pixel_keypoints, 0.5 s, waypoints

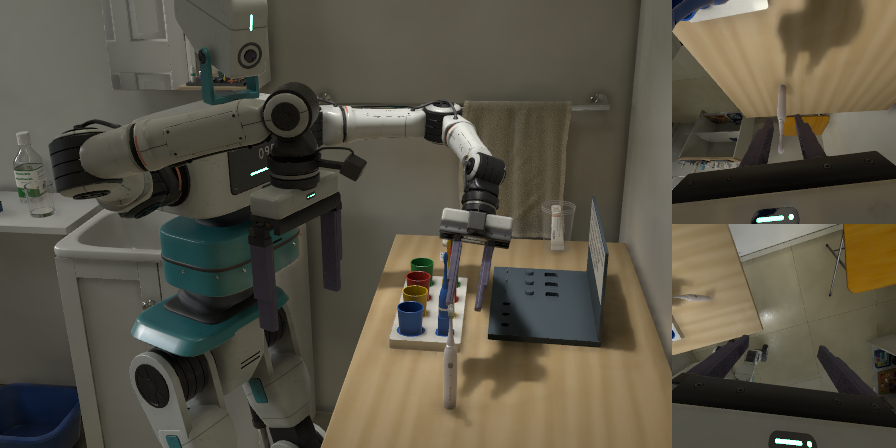R -46 102 1081, 4 94 35, -58 31 -76, 128. L 230 139 1446, -21 93 -32, 97 15 -18, 40. Base. Camera 816, -4 -94 -35

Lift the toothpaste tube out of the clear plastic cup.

R460487501 L652481559661575585635568563 B500500500
